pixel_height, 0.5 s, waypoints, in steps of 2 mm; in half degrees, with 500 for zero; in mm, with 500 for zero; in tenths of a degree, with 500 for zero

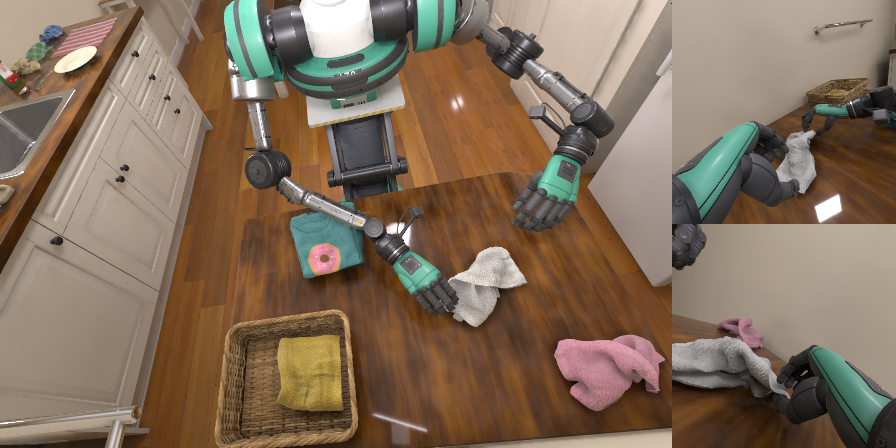R 100 745 264, 47 76 -44, 37 -63 -69, 15, tips 15 33 123, 21 63 125, 4 64 125, -13 63 122, -28 65 110. L 268 649 409, -50 85 -16, 29 34 90, 40, tips 15 -19 125, 21 -74 125, 4 -74 125, -13 -75 122, -28 -76 109. Base. Camera 1556, -17 82 55, 98 20 0

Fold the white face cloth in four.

R446297405499495504493t500503501i500495500m500495500r500493500l500493500 L518212454500500500501t500500500i500500500m500500500r500500500l500500500
